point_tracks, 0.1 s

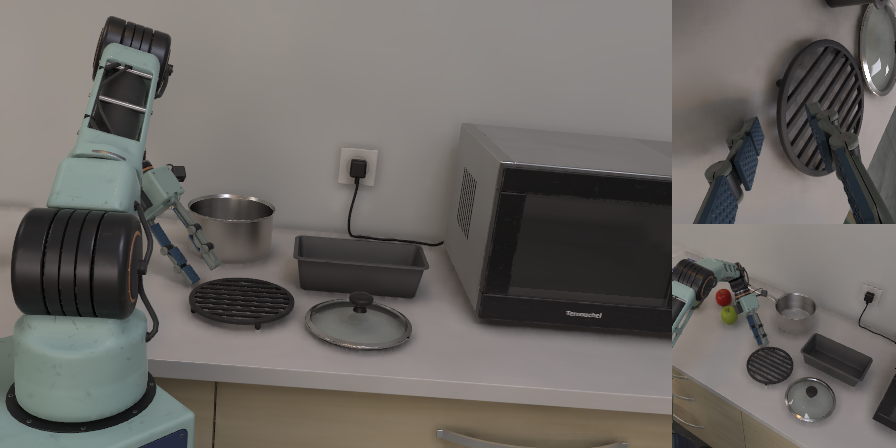R -245 74 1291, 56 83 1, 74 -50 -44, 46. Camera 537, 9 -95 -31
0: (159.7, 208.7, 1.290)
1: (185.8, 272.9, 1.305)
2: (210.0, 255.3, 1.276)

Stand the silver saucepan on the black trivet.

0: (158.9, 205.2, 1.289)
1: (185.0, 269.5, 1.304)
2: (209.2, 251.8, 1.275)
